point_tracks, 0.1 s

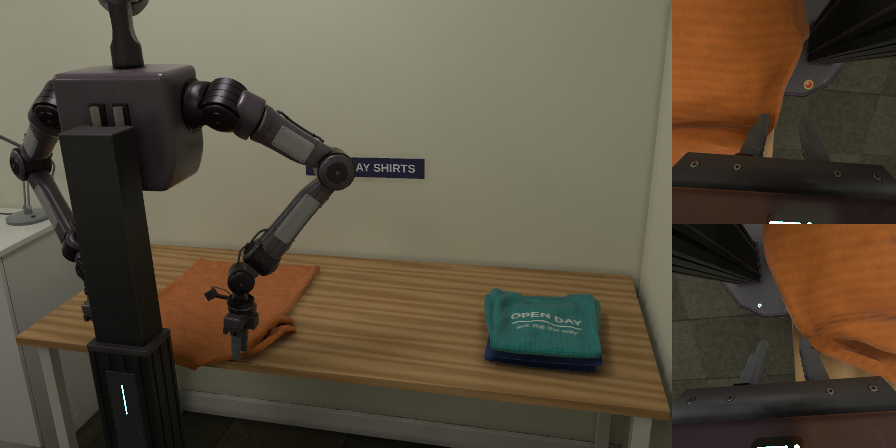R -251 331 1779, -6 94 34, 27 -31 91, 36. L -624 312 1886, 15 95 29, -27 32 -91, 36. Base. Camera 938, -5 -94 -33
0: (239.6, 308.6, 1.739)
1: (234.5, 355.0, 1.754)
2: (243.0, 344.7, 1.805)
10: (98.9, 295.9, 1.852)
11: (103.6, 340.4, 1.861)
12: (115.2, 331.1, 1.911)
base: (0.000, 0.000, 0.000)

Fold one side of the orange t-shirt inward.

0: (237.3, 299.7, 1.735)
1: (233.3, 346.9, 1.746)
2: (241.9, 337.4, 1.797)
10: (99.5, 287.9, 1.845)
11: (102.3, 332.9, 1.853)
12: (114.0, 324.1, 1.904)
